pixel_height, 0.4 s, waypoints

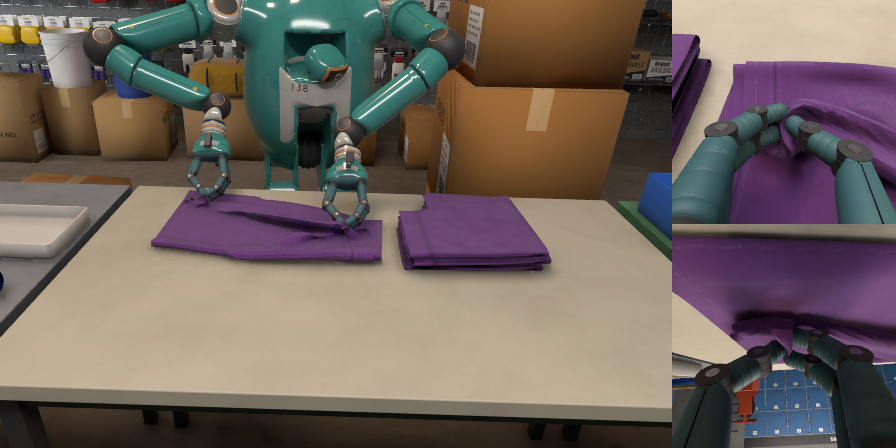R -289 498 1118, 0 69 -72, 100 -1 -2, 0, tips 0 -7 142, 12 10 146, -12 7 144. L 34 493 976, -2 57 -82, -100 0 3, 0, tips 0 9 144, 12 -5 147, -12 -9 144. Base. Camera 533, 1 46 89, 100 -3 0

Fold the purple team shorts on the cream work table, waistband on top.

R206191035500500500547t500475503i500521501m500524503 L345220041499500500549t500524502i500474500m500478503 B499500500
